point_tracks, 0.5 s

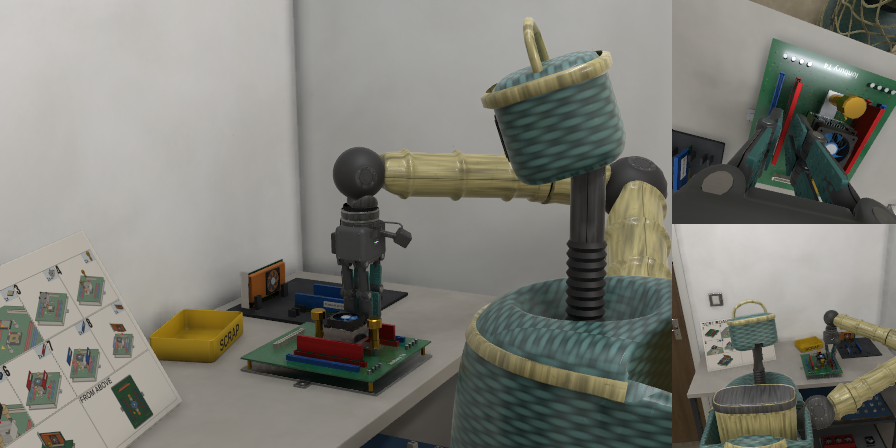R 44 142 1881, 3 98 22, -50 20 -84, 16. Base. Camera 642, -3 -97 -22
0: (359.8, 238.2, 1.855)
1: (366.5, 305.0, 1.896)
2: (356.3, 310.6, 1.866)
base: (0.000, 0.000, 0.000)

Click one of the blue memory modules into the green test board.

0: (338.9, 207.9, 1.945)
1: (346.2, 272.0, 1.988)
2: (335.2, 277.3, 1.955)
